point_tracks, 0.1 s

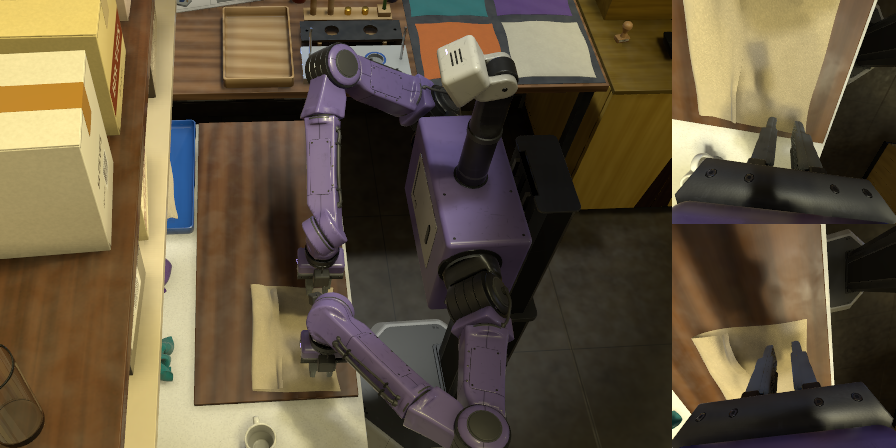R -41 138 1739, -9 59 80, 99 0 11, 23. L -30 293 1629, -10 58 81, 99 1 12, 23. Base. Camera 1540, 6 -59 -81
0: (320.2, 256.2, 1.642)
1: (306.1, 287.0, 1.736)
2: (325.9, 286.9, 1.741)
10: (325.3, 339.9, 1.533)
11: (330.5, 367.4, 1.632)
12: (309.4, 367.7, 1.627)
base: (0.000, 0.000, 0.000)

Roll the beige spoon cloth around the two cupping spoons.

0: (326.0, 261.3, 1.659)
1: (313.7, 291.6, 1.754)
2: (333.3, 291.1, 1.758)
10: (330.5, 344.2, 1.548)
11: (337.7, 371.2, 1.647)
12: (316.8, 371.9, 1.644)
base: (0.000, 0.000, -0.001)
